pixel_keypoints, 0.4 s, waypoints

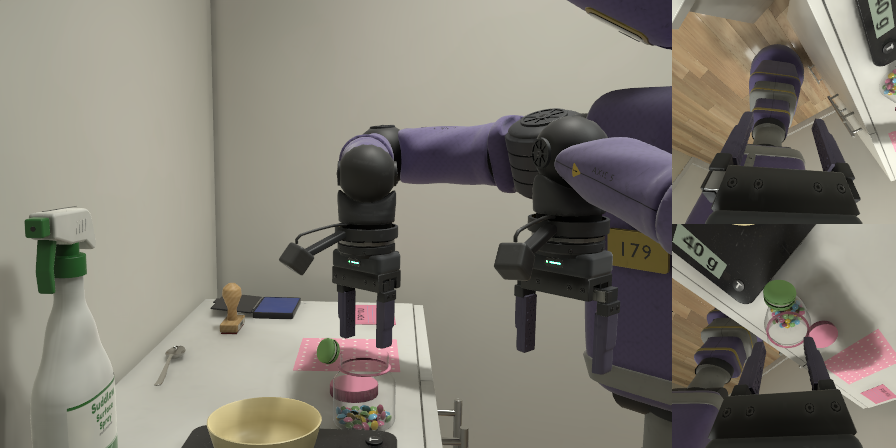R 33 121 816, 0 99 15, -73 -11 68, 44. L 207 114 662, 0 99 15, -65 -11 75, 68. Camera 352, 0 -99 -15

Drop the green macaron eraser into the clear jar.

R521483571550639564494621575 L730490500684667500768702500
